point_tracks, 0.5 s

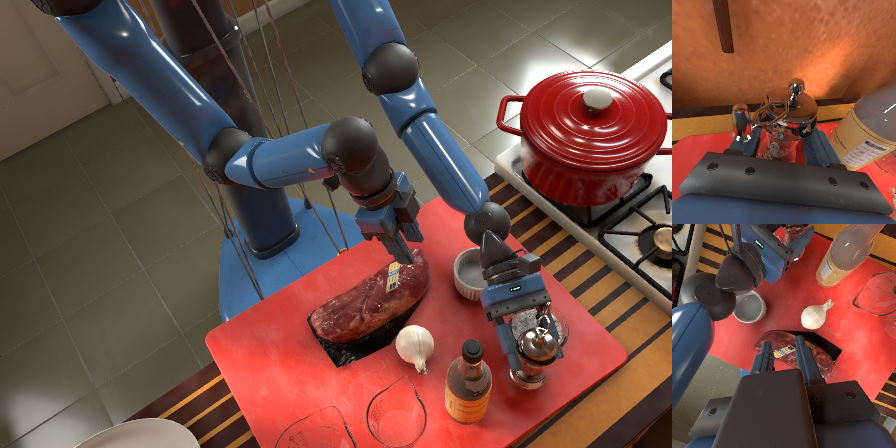R 113 35 973, 42 62 66, -40 78 -48, 32. L 310 207 968, 27 92 -27, -96 27 -4, 55. Camera 1046, -12 -57 -81
0: (378.3, 194.8, 0.894)
1: (413.1, 232.0, 0.986)
2: (401.6, 258.7, 0.960)
10: (507.9, 283.0, 1.000)
11: (511.8, 363.2, 0.966)
12: (557.7, 349.6, 0.969)

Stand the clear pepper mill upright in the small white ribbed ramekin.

0: (377.9, 194.2, 0.894)
1: (412.8, 231.4, 0.986)
2: (401.2, 258.2, 0.960)
10: (499.3, 244.9, 0.980)
11: (506.5, 324.6, 0.946)
12: (547.2, 312.4, 0.949)
